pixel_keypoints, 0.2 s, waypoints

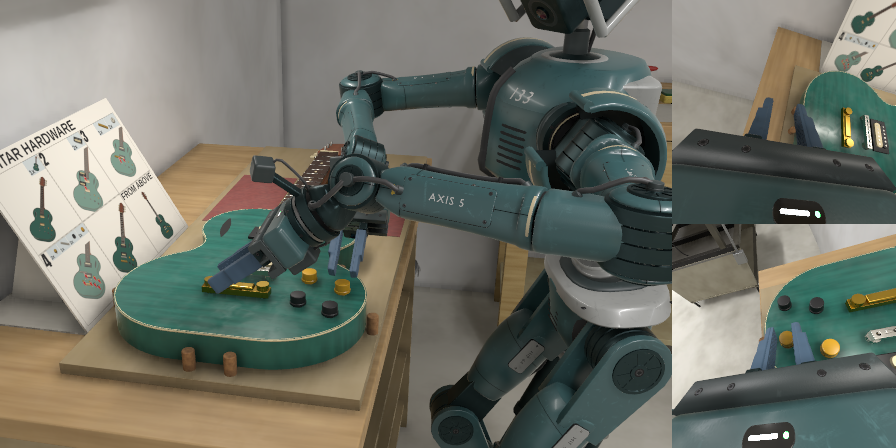R 11 65 1135, -16 84 -52, -98 -8 17, 22. L -135 61 918, -79 51 34, 15 -39 91, 31. Base. Camera 616, 1 -92 -39

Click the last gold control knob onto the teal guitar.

R518465500523565500490560501 L465500500 B500500500
